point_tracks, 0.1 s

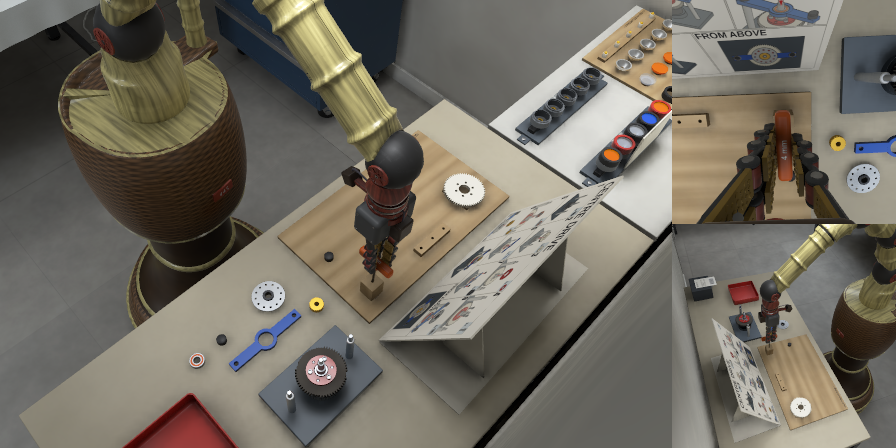R 72 65 1058, -4 56 83, -72 56 -41, 14. Base. Camera 1039, 1 -56 -83
0: (381.9, 221.6, 0.959)
1: (381.7, 253.7, 1.065)
2: (368.4, 265.0, 1.051)
base: (0.000, 0.000, 0.000)

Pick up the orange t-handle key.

0: (382.8, 218.5, 0.953)
1: (379.8, 253.4, 1.056)
2: (372.1, 260.0, 1.048)
